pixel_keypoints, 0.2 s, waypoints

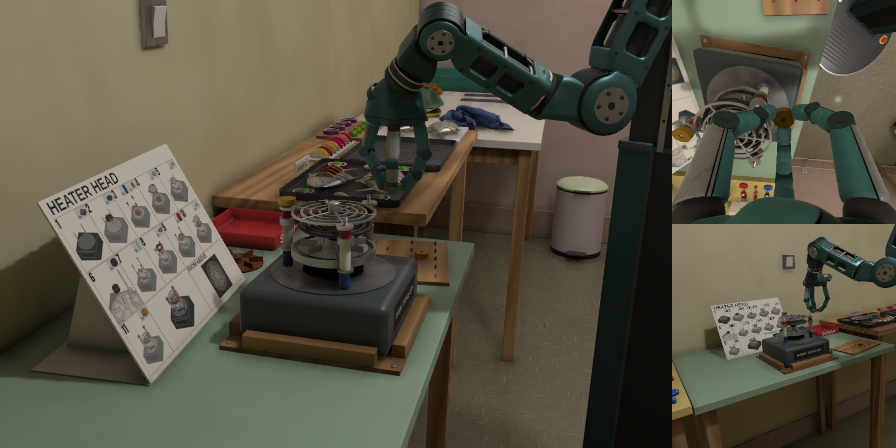R 89 -64 1195, -1 95 30, 79 19 -58, 20, tips 0 -19 152, 16 9 151, -15 9 152. Base. Camera 517, 1 -95 -30

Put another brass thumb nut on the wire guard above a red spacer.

R539317447528437443545439455t500511495i492490495m509490494 B500500500
